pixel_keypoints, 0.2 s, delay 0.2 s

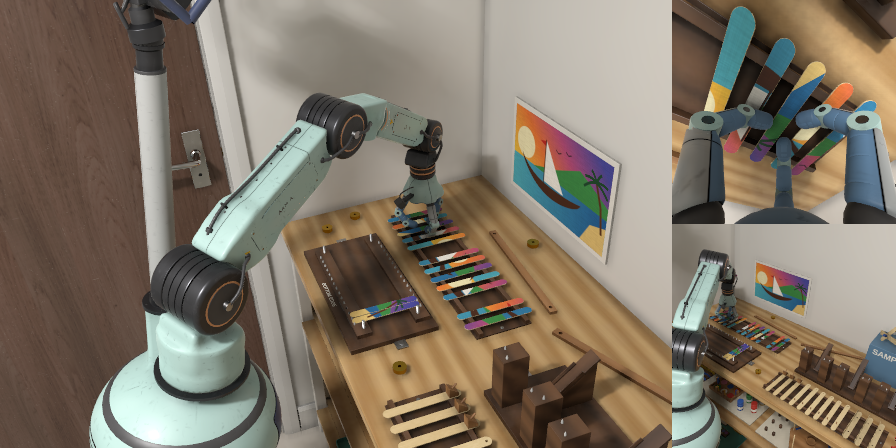R 216 9 1623, 10 84 54, -31 -49 82, 30, tips 0 -22 132, 20 11 133, -20 11 133. Base. Camera 1691, -10 -84 -54

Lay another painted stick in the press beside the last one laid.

R585441500590510503583498498t500502501i494496500m506496500 B500500500
